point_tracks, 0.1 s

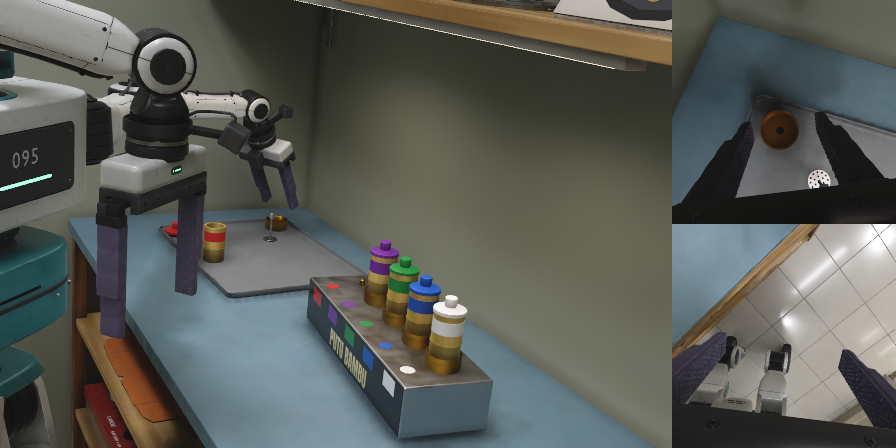R -199 85 946, -9 95 29, -38 24 -89, 128. L -132 -58 2047, 19 75 63, 81 24 -53, 70. Base. Camera 637, 9 -95 -29
0: (154.4, 194.6, 0.910)
1: (187.2, 281.0, 1.012)
2: (109.0, 324.9, 0.879)
10: (266.5, 157.1, 1.971)
11: (293.7, 202.7, 2.023)
12: (263.8, 194.0, 2.070)
base: (0.000, 0.000, 0.000)

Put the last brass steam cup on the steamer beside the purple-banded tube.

0: (154.4, 194.8, 0.910)
1: (187.1, 281.2, 1.012)
2: (109.0, 325.1, 0.879)
10: (265.2, 162.4, 1.984)
11: (292.5, 207.0, 2.038)
12: (262.3, 198.3, 2.084)
